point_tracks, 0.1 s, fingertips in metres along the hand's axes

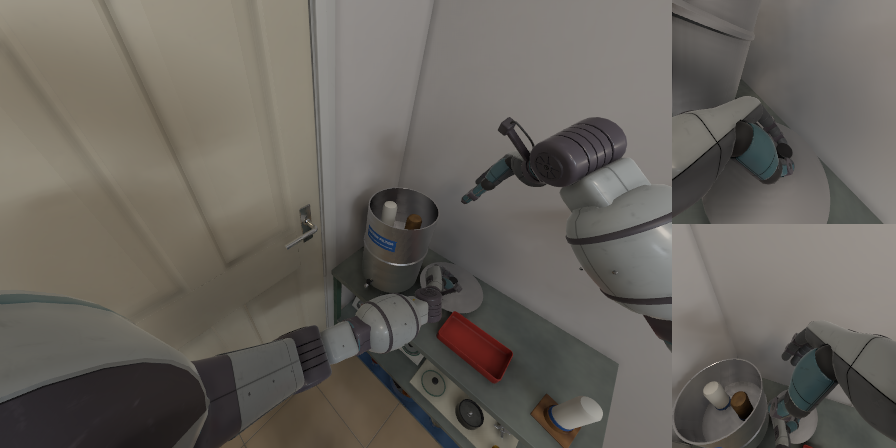R 362 -89 635, -34 42 84, 70 -48 53, 76, tips 22 10 153, 30 106 154, 6 107 155. L 457 224 968, 82 27 51, 23 65 -72, 11, tips 22 -37 153, 24 -81 154, 9 -56 78. Base. Camera 856, 0 -74 -67
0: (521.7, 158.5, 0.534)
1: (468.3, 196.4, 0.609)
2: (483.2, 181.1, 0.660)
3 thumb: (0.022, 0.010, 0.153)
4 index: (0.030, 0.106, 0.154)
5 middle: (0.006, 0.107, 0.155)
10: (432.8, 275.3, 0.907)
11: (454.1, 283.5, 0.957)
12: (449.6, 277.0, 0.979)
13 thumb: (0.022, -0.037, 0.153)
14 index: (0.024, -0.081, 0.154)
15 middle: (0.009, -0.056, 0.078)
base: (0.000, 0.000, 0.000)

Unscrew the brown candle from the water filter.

0: (495.9, 151.2, 0.561)
1: (454.0, 194.4, 0.631)
2: (466.7, 177.9, 0.684)
5 middle: (0.006, 0.107, 0.154)
10: (432.7, 275.5, 0.908)
11: (453.1, 282.5, 0.961)
12: (450.2, 278.3, 0.976)
13 thumb: (0.027, -0.066, 0.143)
14 index: (0.027, -0.053, 0.145)
